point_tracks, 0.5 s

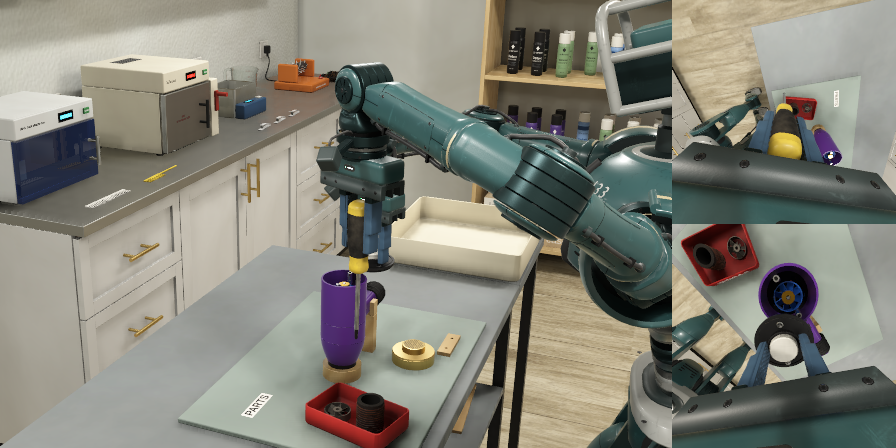R 65 52 1542, -1 94 34, -74 -23 63, 42. L 32 23 1164, -2 95 32, -71 -24 66, 29. Base. Camera 1622, 2 -94 -33
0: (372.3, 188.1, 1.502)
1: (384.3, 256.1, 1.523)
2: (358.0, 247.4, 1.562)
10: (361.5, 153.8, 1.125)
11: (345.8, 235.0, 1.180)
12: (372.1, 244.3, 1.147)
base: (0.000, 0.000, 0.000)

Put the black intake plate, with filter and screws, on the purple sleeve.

0: (345.2, 195.1, 1.478)
1: (357.4, 261.7, 1.509)
2: (330.2, 257.1, 1.527)
10: (361.5, 153.8, 1.124)
11: (353.2, 237.6, 1.170)
12: (364.5, 241.6, 1.156)
